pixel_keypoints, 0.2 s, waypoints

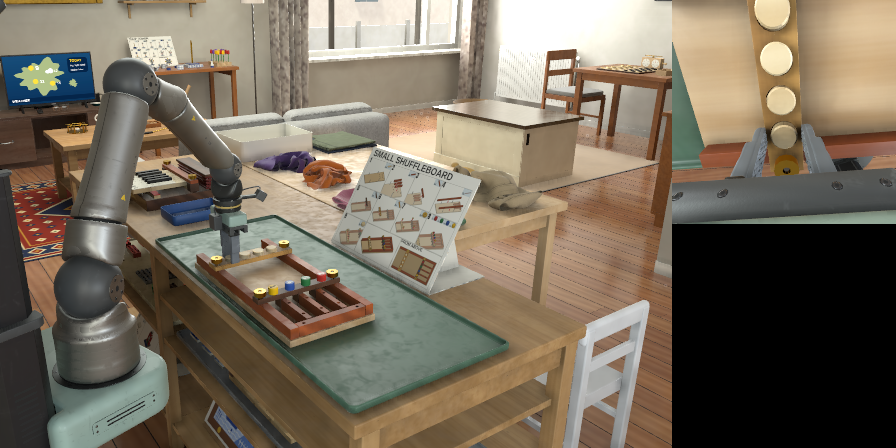R -261 78 1623, 0 94 34, 57 28 -78, 37. Base. Camera 693, 0 -94 -34

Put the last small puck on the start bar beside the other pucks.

R391462494386522504403540484 B500500500
